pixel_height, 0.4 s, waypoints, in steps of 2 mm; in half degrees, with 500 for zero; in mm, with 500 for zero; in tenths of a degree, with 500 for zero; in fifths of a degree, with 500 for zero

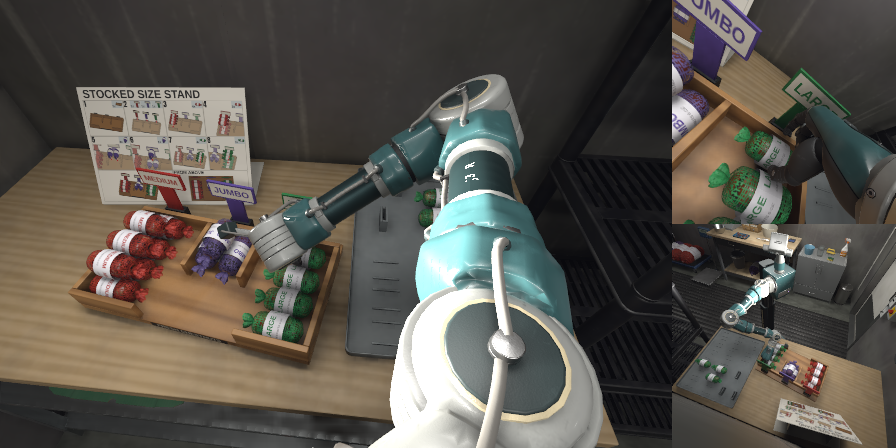R -73 574 444, 3 99 13, 22 -13 97, 37, tips 15 12 125, 15 82 126, 6 45 62, -11 43 56, -22 42 51. Base. Head -55 48. Camera 1475, 0 75 67, 100 0 0

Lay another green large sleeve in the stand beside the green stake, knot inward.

R302245455500500500511t500488499i500499500m500500500r500500500l501499500 B500500500 E500500
